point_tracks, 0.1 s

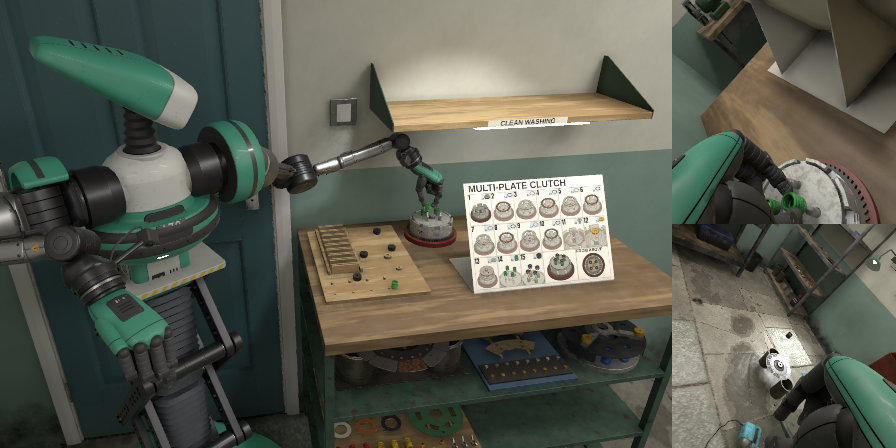R -251 218 740, 10 93 36, 80 14 -58, 5, tips 15 32 125, 16 61 126, 7 43 74, -10 40 66, -21 39 59. L 295 -66 1651, 0 89 45, -99 -5 10, 4, tips 15 -34 123, 16 -61 125, 7 -45 63, -10 -43 56, -22 -41 51. Base. Camera 801, 0 -90 -44
0: (138.6, 302.9, 0.697)
1: (153.8, 373.7, 0.747)
2: (164.2, 379.1, 0.733)
3: (0.015, 0.032, 0.125)
4: (0.016, 0.061, 0.126)
5: (0.007, 0.043, 0.074)
6: (-0.010, 0.040, 0.066)
7: (-0.021, 0.039, 0.059)
10: (431.0, 166.6, 1.597)
11: (423.9, 202.0, 1.652)
12: (431.6, 202.4, 1.650)
13: (0.015, -0.034, 0.123)
14: (0.016, -0.061, 0.125)
15: (0.007, -0.045, 0.063)
16: (-0.010, -0.043, 0.056)
17: (-0.022, -0.041, 0.051)
base: (0.000, 0.000, 0.000)

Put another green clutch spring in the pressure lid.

0: (138.4, 303.1, 0.696)
1: (153.5, 373.8, 0.747)
2: (164.1, 379.2, 0.733)
3: (0.015, 0.033, 0.125)
5: (0.006, 0.043, 0.074)
10: (430.4, 167.2, 1.599)
11: (424.4, 202.7, 1.654)
12: (430.8, 202.9, 1.652)
13: (0.016, -0.044, 0.121)
14: (0.017, -0.051, 0.122)
16: (-0.010, -0.042, 0.057)
17: (-0.021, -0.041, 0.052)
